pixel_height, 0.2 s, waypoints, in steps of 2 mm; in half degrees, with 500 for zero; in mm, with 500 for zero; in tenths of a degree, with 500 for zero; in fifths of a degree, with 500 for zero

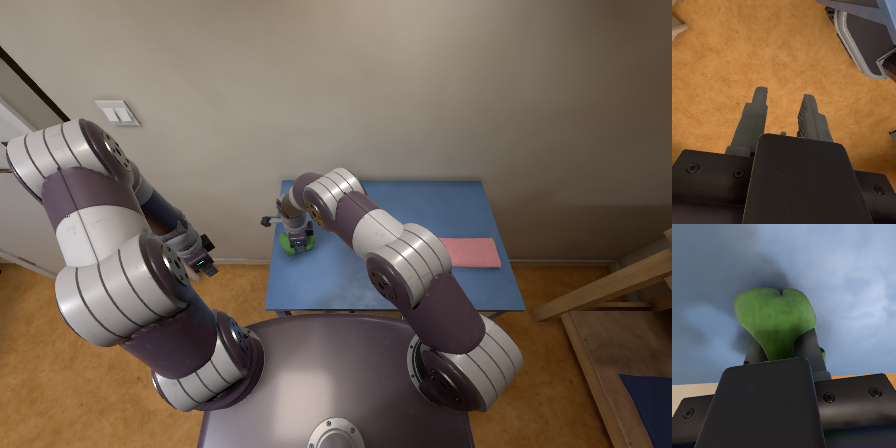R -113 812 425, 0 100 0, 11 0 -99, 21. L -354 724 312, 0 100 1, 64 0 -76, 33. Base. Head 0 58. Camera 1640, 0 85 53, 100 0 0

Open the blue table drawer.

R299237437500501500490 L207265458
